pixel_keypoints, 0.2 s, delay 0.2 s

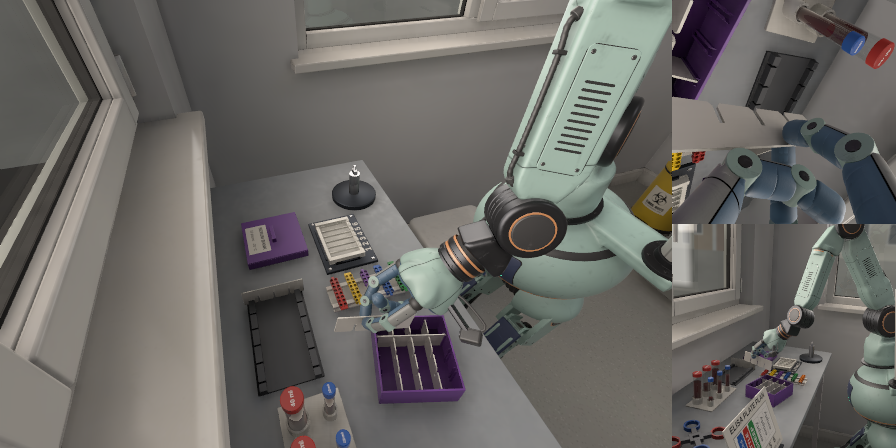R 54 143 507, -68 60 43, -72 -42 -55, 13, tips 0 28 101, 7 4 146, -7 3 146. Base. Camera 595, -1 -72 -69

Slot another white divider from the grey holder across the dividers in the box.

R662603423598668447589663465t500500500i494499497m506499497
